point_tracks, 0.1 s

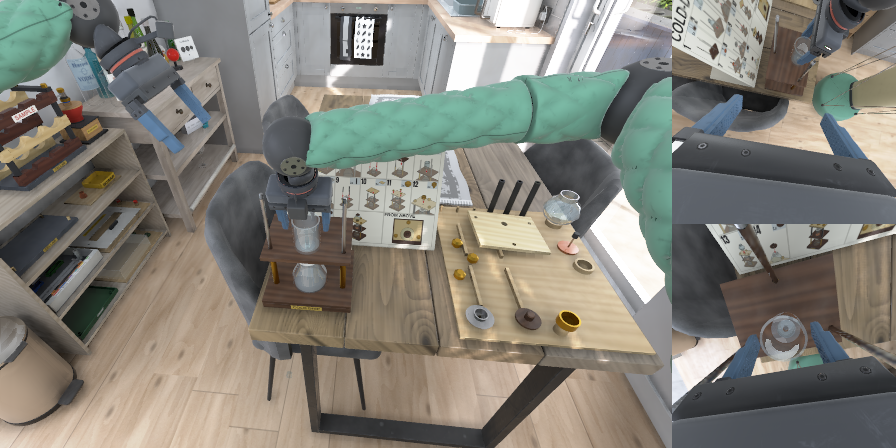R -61 -1 671, 2 55 83, 100 5 -6, 72. L -266 -172 603, 53 67 52, -10 65 -75, 110. Base. Camera 648, 0 -75 -66
0: (297.9, 183.9, 0.571)
1: (282.4, 221.2, 0.674)
2: (327.2, 223.6, 0.668)
10: (133.3, 67.7, 0.540)
11: (172.2, 145.4, 0.554)
12: (203.0, 113.8, 0.652)
base: (0.000, 0.000, 0.000)

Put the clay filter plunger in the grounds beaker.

0: (297.6, 180.4, 0.564)
1: (281.8, 218.6, 0.667)
2: (327.2, 221.1, 0.662)
10: (133.4, 67.6, 0.540)
11: (172.3, 145.3, 0.554)
12: (203.0, 113.7, 0.651)
